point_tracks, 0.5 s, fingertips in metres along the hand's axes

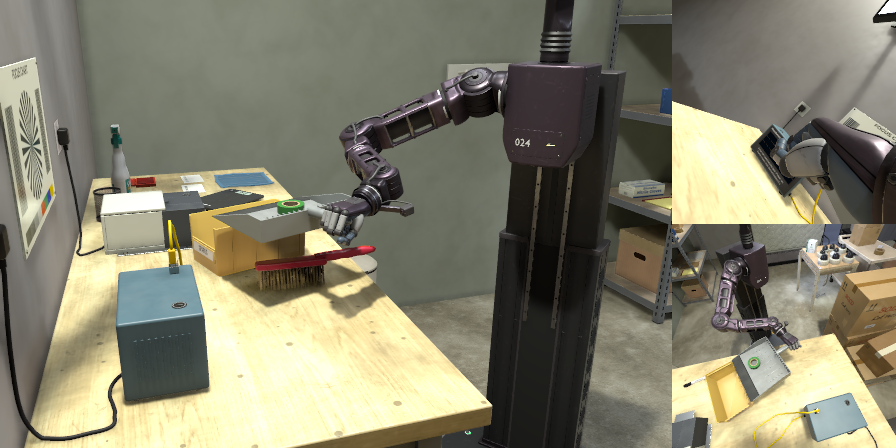R -2 45 1170, -39 91 -15, -51 -35 -79, 0, tips 29 55 85, 17 35 54, 4 33 55, -8 29 53, -18 27 52. Camera 556, 0 -95 -30
0: (357.7, 190.2, 1.188)
1: (336.6, 248.2, 1.178)
2: (331.2, 244.9, 1.162)
3 thumb: (0.029, 0.055, 0.085)
4 index: (0.017, 0.035, 0.054)
5 middle: (0.004, 0.033, 0.055)
6 ring: (-0.008, 0.029, 0.053)
7 little: (-0.018, 0.027, 0.052)

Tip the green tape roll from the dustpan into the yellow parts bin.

0: (336.0, 147.5, 1.216)
1: (322.6, 204.0, 1.186)
2: (316.3, 199.5, 1.172)
4 index: (0.017, 0.035, 0.053)
5 middle: (0.004, 0.040, 0.048)
6 ring: (-0.009, 0.036, 0.041)
7 little: (-0.019, 0.034, 0.036)
